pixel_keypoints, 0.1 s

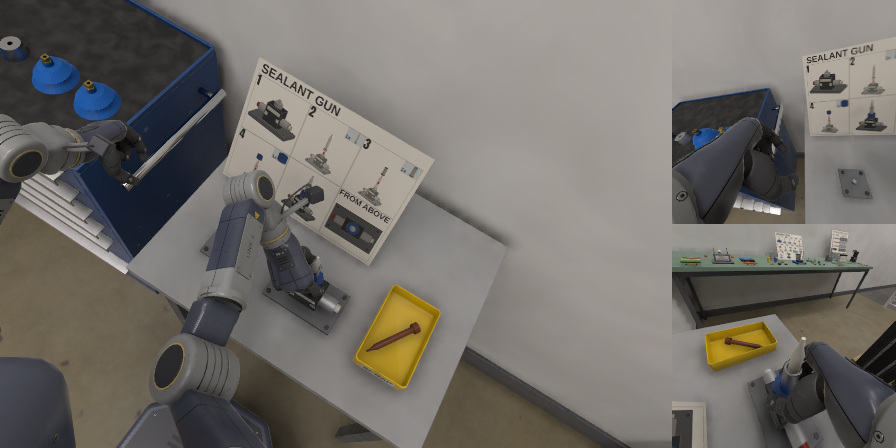R -39 108 892, 33 32 89, 22 89 -40, 18, tips 22 24 124, 18 69 125, 6 45 63, -10 43 56, -22 42 51. L -355 -101 803, 20 47 86, -10 88 -46, 21, tips 15 -22 124, 15 -73 125, 6 -43 74, -10 -40 66, -21 -39 59. Base. Camera 959, 15 -44 -88

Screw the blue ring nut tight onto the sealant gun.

R450554498474571494476589500t495521494i500476491m500499500r500500500l500500500 L257349499298431498306399501t500500500i500501500m500500500r500500500l501500499 B500500500
